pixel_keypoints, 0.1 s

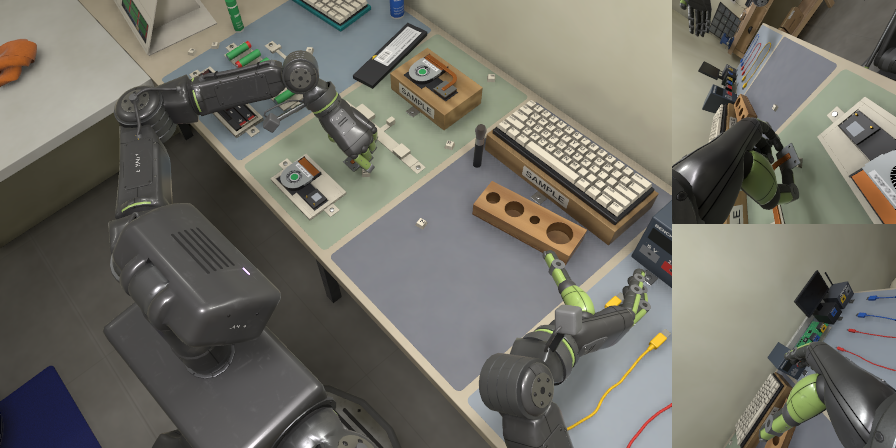R 339 59 844, 17 -70 69, 97 24 0, 96, tips 15 -12 123, 21 106 124, 4 106 125, -13 107 122, -28 104 102. L 45 -127 1287, 28 36 89, -63 -63 46, 16, tips 18 -25 107, 17 -68 108, 6 -44 67, -10 -42 59, -22 -41 54. Base. Camera 1067, -12 -53 -84

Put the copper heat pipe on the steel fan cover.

R766678500713550500798581500 L485376494496419492503429497t500497499i501505498m500500500r500500500l500500500 B500500500
